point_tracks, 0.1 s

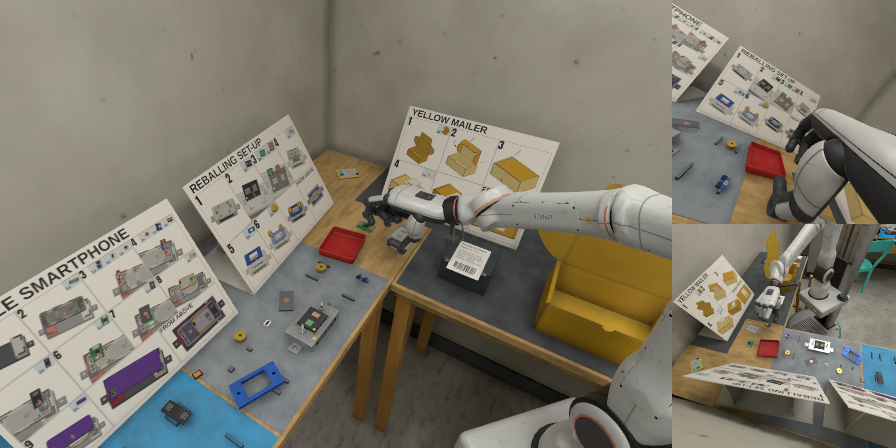R 108 26 1017, -45 57 69, -68 -72 15, 29, tips 23 31 155, 23 102 157, 9 62 105, -14 57 94, -30 55 85. Camera 752, 2 -77 -63
0: (405.3, 205.0, 0.934)
1: (384.9, 240.6, 1.013)
2: (371.4, 226.5, 1.020)
3: (0.023, 0.031, 0.155)
4: (0.023, 0.102, 0.157)
5: (0.009, 0.062, 0.105)
6: (-0.014, 0.057, 0.094)
7: (-0.030, 0.055, 0.085)

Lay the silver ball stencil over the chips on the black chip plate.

0: (413.2, 195.8, 0.973)
1: (395.7, 231.6, 1.053)
2: (382.2, 218.5, 1.062)
3: (0.023, 0.032, 0.155)
6: (-0.014, 0.057, 0.093)
